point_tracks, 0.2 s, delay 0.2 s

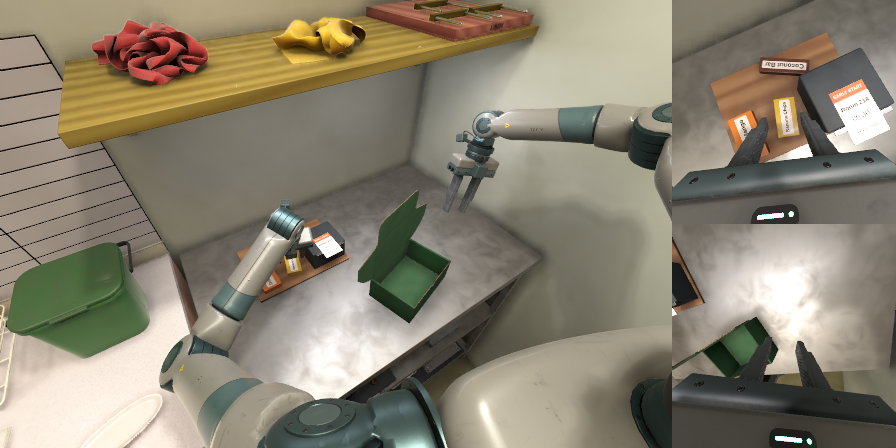R 371 -51 943, -16 83 54, 97 4 22, 44. L -144 101 949, -10 38 92, 96 -20 19, 60. Base. Camera 809, -1 -71 -70
0: (469.0, 171.5, 0.878)
1: (444.5, 206.2, 0.935)
2: (462.8, 207.3, 0.950)
10: (287.6, 243.1, 0.839)
11: (301.8, 252.4, 0.957)
12: (276.7, 258.1, 0.942)
base: (0.000, 0.000, 0.000)

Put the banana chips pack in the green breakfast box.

0: (468.9, 171.4, 0.878)
1: (444.5, 206.2, 0.935)
2: (462.8, 207.2, 0.950)
10: (290.8, 252.8, 0.871)
11: (304.2, 260.6, 0.989)
12: (279.9, 266.2, 0.974)
